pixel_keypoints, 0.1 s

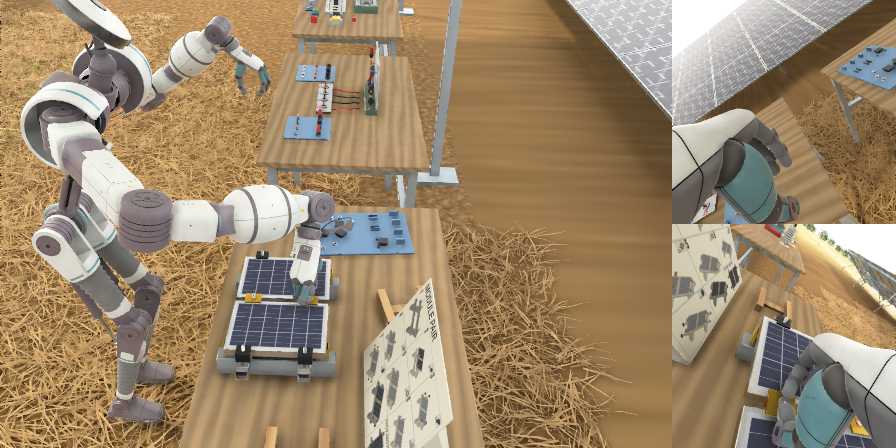R -75 202 1687, -1 82 57, -32 54 -78, 1, tips 23 42 133, 27 72 135, 9 55 79. L -319 -509 2404, -2 82 57, -100 -3 1, 40, tips 21 -28 153, 33 -89 155, 9 -88 155. Base. Camera 1232, 2 -83 -56

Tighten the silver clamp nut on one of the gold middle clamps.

R472557501474608498470611503t502512494i502489495m500500500 L414255500410300500423300500t500500500i500500500 B500500500
